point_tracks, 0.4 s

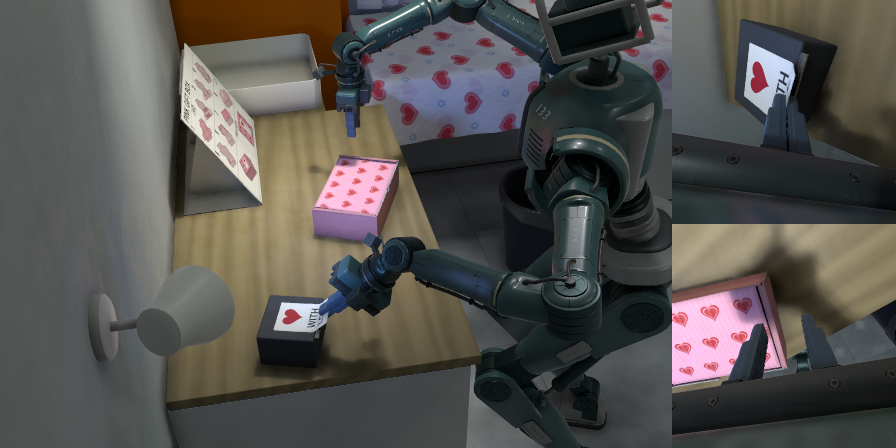R 43 -236 1885, 7 78 62, 25 -61 75, 36. L -17 162 1451, -65 52 55, 74 59 32, 0. Base. Camera 1102, -7 -79 -60
0: (349.9, 82.3, 1.811)
1: (349.9, 132.4, 1.864)
2: (355.3, 120.5, 1.906)
10: (369.1, 278.2, 1.384)
11: (329.9, 311.9, 1.454)
12: (321.9, 306.0, 1.447)
base: (0.000, 0.000, 0.000)

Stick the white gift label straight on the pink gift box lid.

0: (349.9, 82.3, 1.811)
1: (350.0, 132.4, 1.864)
2: (355.3, 120.5, 1.906)
10: (359.7, 257.3, 1.358)
11: (320.2, 292.6, 1.427)
12: (312.1, 286.5, 1.421)
